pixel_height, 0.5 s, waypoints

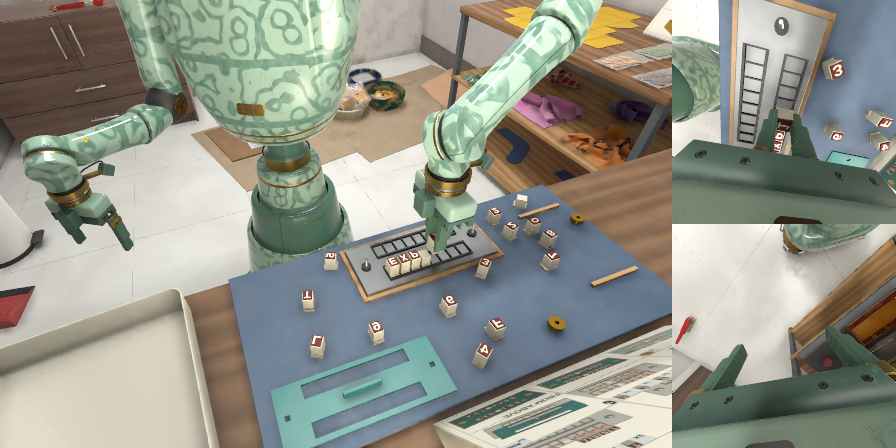R -535 583 594, 0 100 0, 98 0 -22, 110. L 151 506 489, 0 100 0, 35 0 -94, 19. Base. Camera 585, -4 69 73, 100 5 0

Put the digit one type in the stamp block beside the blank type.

R102240002 L433249051500500500492 B500500500
